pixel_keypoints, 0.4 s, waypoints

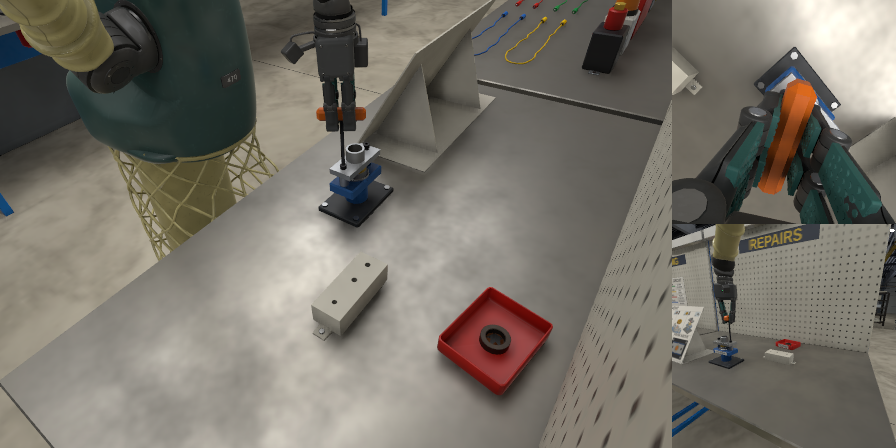R 9 -187 771, 7 74 67, 7 -68 73, 16. Base. Camera 1458, -6 -74 -67

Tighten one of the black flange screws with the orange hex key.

R500239503499345514508339490 B500500500
